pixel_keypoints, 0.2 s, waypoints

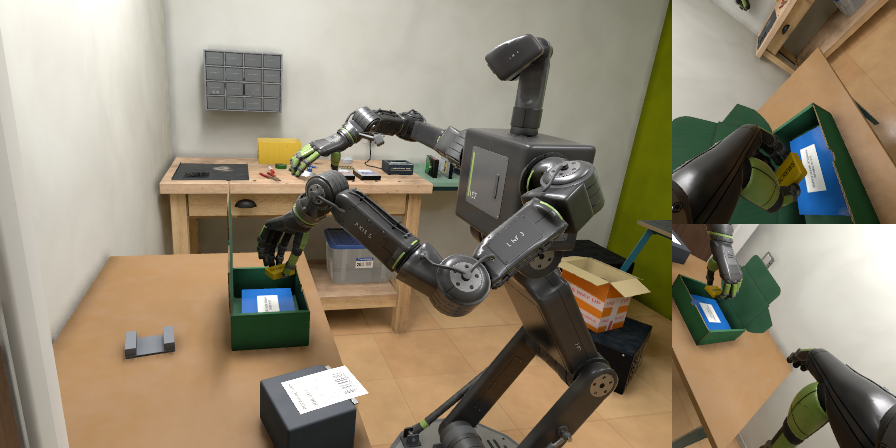R -59 -129 1316, -39 87 29, -74 -11 -67, 96, tips 15 -20 118, 21 113 120, 4 114 121, -12 115 117, -28 112 96. L -117 90 1000, -31 94 15, 50 29 -81, 34, tips 16 -20 125, 21 -69 126, 4 -69 125, -12 -62 121, -28 -65 109. Base. Camera 547, 5 -95 -32

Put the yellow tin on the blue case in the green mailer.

R495372500493436498463425502t500501500i500500500r500500500l500500500 L458483519446565524439555511t502491498i499508498m500501499r500500500l500500500 B500500500
